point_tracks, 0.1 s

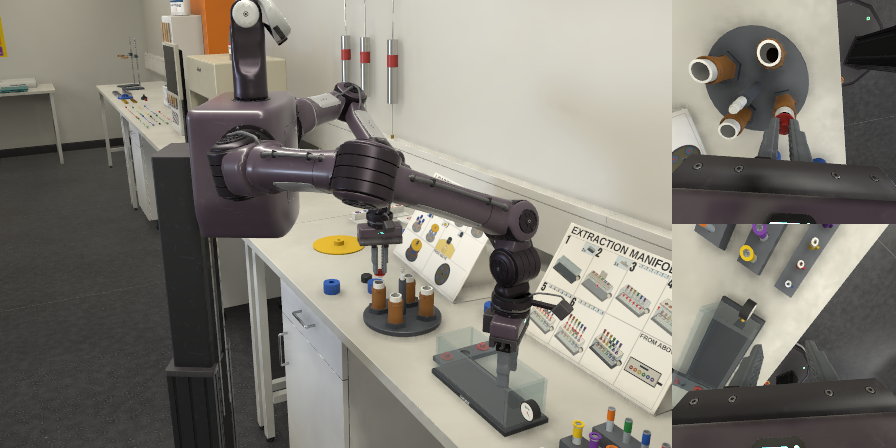R 306 265 1189, 2 95 32, -45 29 -84, 53. L 115 116 1738, 2 95 32, -99 6 -10, 11. Base. Camera 810, -2 -95 -32
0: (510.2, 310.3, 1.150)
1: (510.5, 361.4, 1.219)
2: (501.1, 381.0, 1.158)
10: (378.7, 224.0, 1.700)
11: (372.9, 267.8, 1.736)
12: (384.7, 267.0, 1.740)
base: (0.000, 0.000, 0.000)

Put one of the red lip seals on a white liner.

0: (510.6, 310.2, 1.150)
1: (510.9, 361.3, 1.219)
2: (501.6, 380.9, 1.158)
10: (377.5, 227.9, 1.709)
11: (373.8, 271.2, 1.746)
12: (381.4, 270.7, 1.748)
